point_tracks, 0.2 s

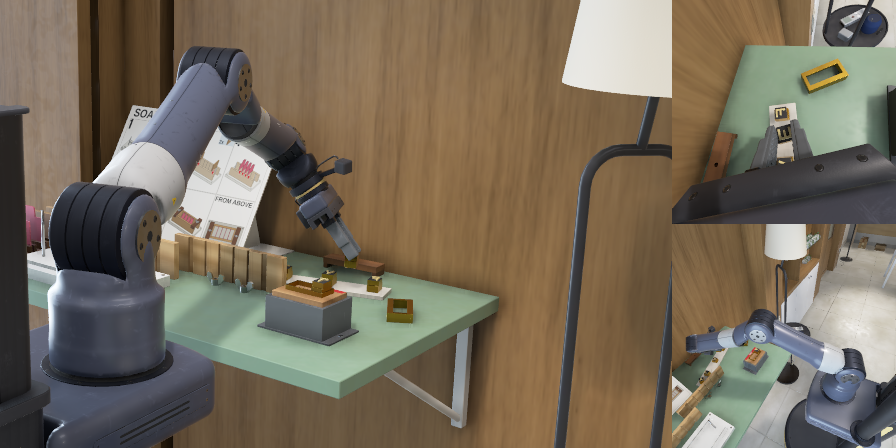R 29 47 1901, 56 83 9, -17 22 -96, 21. Base. Camera 580, 4 -97 -24
0: (313.7, 194.2, 1.891)
1: (352.6, 246.5, 1.921)
2: (349.0, 251.9, 1.881)
base: (0.000, 0.000, 0.000)

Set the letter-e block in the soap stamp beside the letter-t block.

0: (312.5, 189.2, 1.850)
1: (347.4, 243.3, 1.888)
2: (348.5, 246.0, 1.869)
